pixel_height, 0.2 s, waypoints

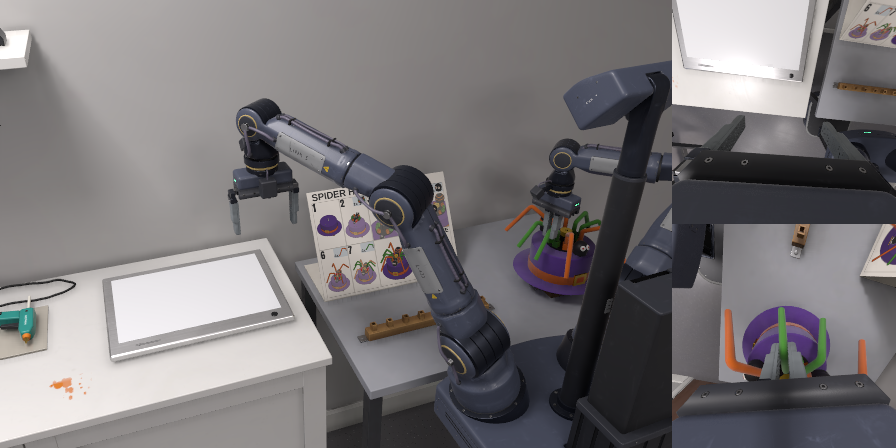R 571 850 1447, 0 100 0, -63 0 77, 11. L -144 645 1138, 0 100 0, 93 0 38, 110. Base. Camera 1048, 0 50 87, 100 0 0

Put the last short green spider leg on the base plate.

R549231198500501500515 L264221402 B500500500
